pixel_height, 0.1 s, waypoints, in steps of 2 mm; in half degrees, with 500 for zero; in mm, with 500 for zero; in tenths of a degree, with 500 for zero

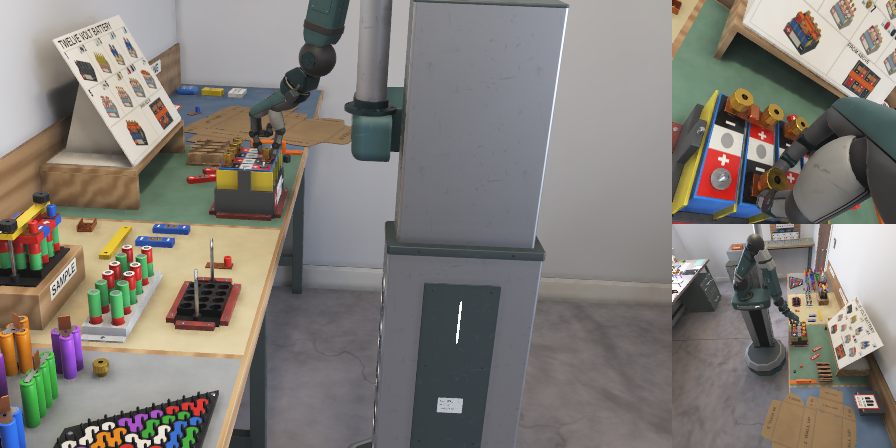R -132 478 1608, 1 100 1, -88 0 48, 9, tips 15 30 124, 16 62 126, 6 45 69. Base. Camera 1431, 1 37 93, 100 -4 0

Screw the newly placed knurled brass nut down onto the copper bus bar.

R266148477500500500505t496497500i504503500m500500499 B500500500
